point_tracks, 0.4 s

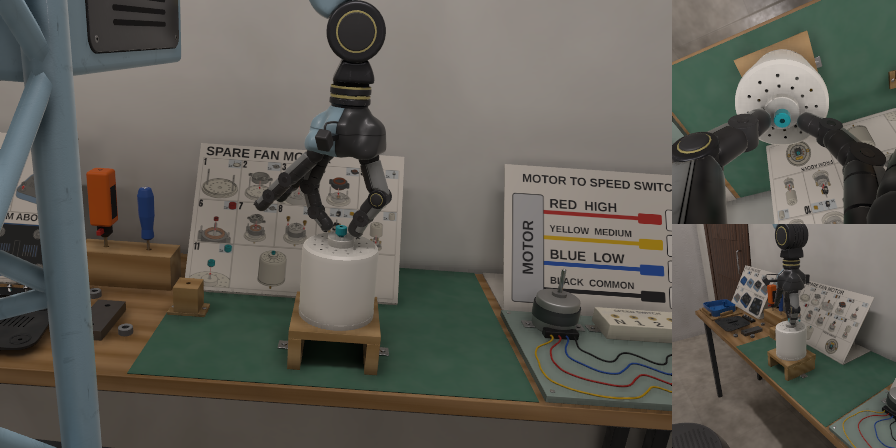R 8 -6 896, -7 95 31, -91 -19 38, 27, tips 0 -26 176, 30 125 157, 0 24 178, -30 125 156. Base. Camera 1285, 6 -95 -32
0: (345.9, 142.4, 0.859)
1: (354.1, 222.3, 0.887)
2: (326.5, 216.7, 0.905)
3: (0.000, -0.026, 0.176)
4: (0.030, 0.125, 0.157)
5: (0.000, 0.024, 0.178)
6: (-0.030, 0.125, 0.156)
base: (0.000, 0.000, 0.000)

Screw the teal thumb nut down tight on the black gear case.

0: (346.3, 142.5, 0.860)
1: (347.7, 224.2, 0.876)
2: (334.3, 215.2, 0.916)
3: (0.000, -0.027, 0.176)
5: (0.000, 0.025, 0.178)
